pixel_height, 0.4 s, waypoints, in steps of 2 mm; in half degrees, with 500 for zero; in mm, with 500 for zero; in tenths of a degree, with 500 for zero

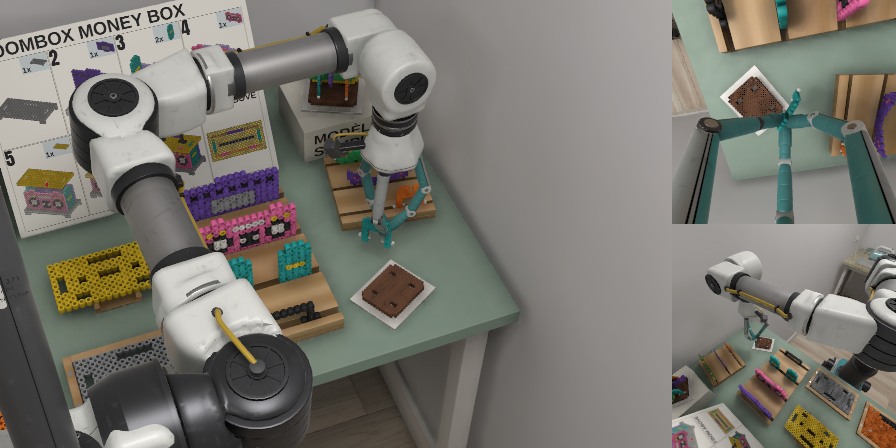R 85 1217 1064, -1 100 0, 33 1 94, 1, tips 0 -8 199, 4 5 198, -5 4 199. Base. Camera 2101, 1 75 66, 100 -1 0

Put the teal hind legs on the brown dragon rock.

R392273427498538500499t500511496i490493495m511492495 B500500500
